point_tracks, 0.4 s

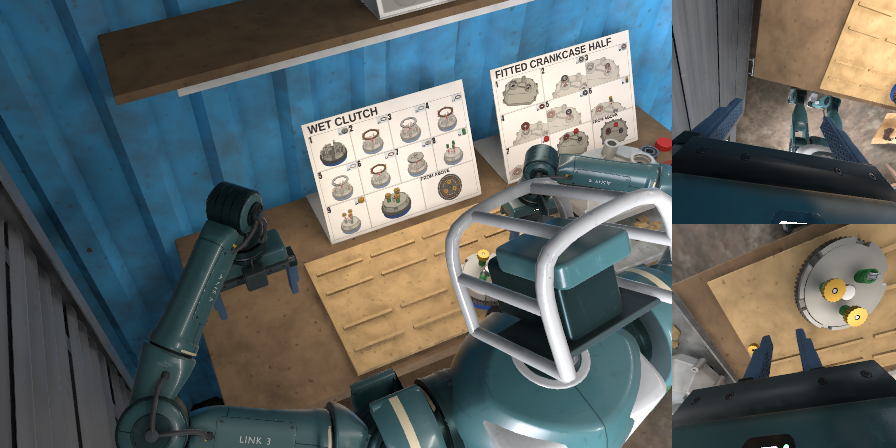R 410 26 1334, 6 68 73, -95 26 -16, 33. L -125 119 983, 6 68 73, 92 -32 22, 110. Base. Camera 1126, -6 -68 -73
0: (531.6, 195.7, 1.246)
1: (532.9, 231.7, 1.338)
2: (510.9, 237.9, 1.330)
10: (244.6, 248.6, 0.895)
11: (294.9, 282.9, 0.997)
12: (218.6, 311.1, 0.968)
base: (0.000, 0.000, 0.000)

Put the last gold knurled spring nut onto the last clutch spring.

0: (542.1, 189.8, 1.295)
1: (536.1, 220.1, 1.398)
2: (528.3, 235.5, 1.368)
10: (244.7, 248.5, 0.895)
11: (295.0, 282.9, 0.997)
12: (218.6, 311.0, 0.968)
